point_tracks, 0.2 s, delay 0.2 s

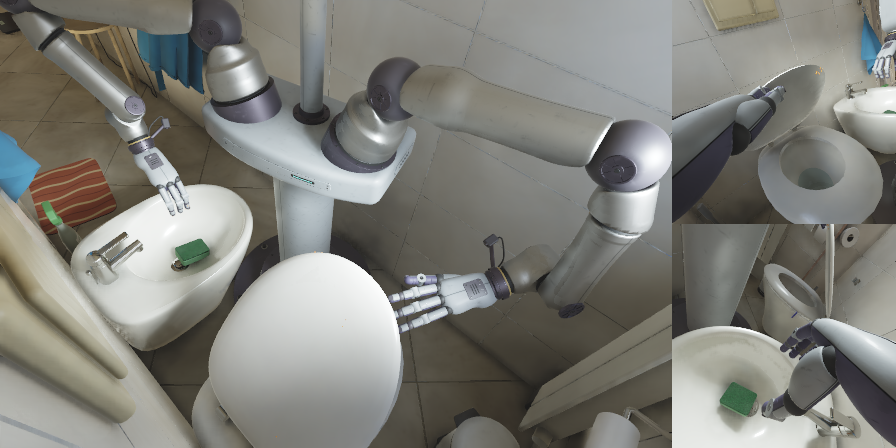R -459 -79 1107, -7 63 77, 67 60 -43, 84, tips 16 1 137, 27 102 138, 5 102 138, -16 102 134. L 177 172 831, -57 46 68, 76 -2 65, 37, tips 61 -114 82, 34 -166 94, 6 -169 110, -22 -160 106. Camera 1380, 6 -62 -78
0: (161.9, 163.8, 1.014)
1: (164.5, 185.0, 1.129)
2: (182.6, 206.0, 1.085)
3: (0.016, 0.001, 0.137)
4: (0.027, 0.102, 0.138)
5: (0.005, 0.102, 0.138)
6: (-0.016, 0.102, 0.134)
10: (462.7, 283.8, 0.749)
11: (426.3, 301.7, 0.849)
12: (409.6, 305.8, 0.812)
13: (0.061, -0.114, 0.082)
14: (0.034, -0.166, 0.094)
15: (0.006, -0.169, 0.110)
16: (-0.022, -0.160, 0.106)

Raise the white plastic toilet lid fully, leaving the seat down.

0: (161.9, 163.8, 1.014)
1: (164.4, 185.1, 1.129)
2: (182.6, 206.1, 1.085)
3: (0.017, 0.001, 0.137)
5: (0.005, 0.102, 0.137)
6: (-0.016, 0.103, 0.133)
10: (444.2, 284.3, 0.662)
11: (408.3, 305.4, 0.763)
12: (389.3, 312.5, 0.727)
14: (0.033, -0.153, 0.112)
15: (0.005, -0.180, 0.096)
